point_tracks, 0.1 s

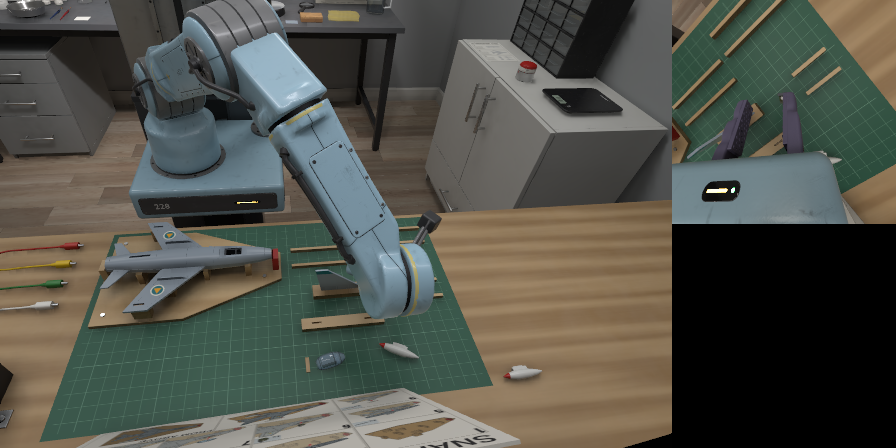R 109 82 650, 21 8 97, 93 29 -23, 37. Base. Camera 583, 6 -71 -70
0: (396.1, 276.1, 0.533)
1: (383.7, 266.9, 0.656)
2: (417.0, 277.7, 0.643)
base: (0.000, 0.000, 0.000)

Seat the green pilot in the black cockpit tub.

0: (400.0, 282.9, 0.542)
1: (386.6, 272.6, 0.665)
2: (419.6, 283.1, 0.652)
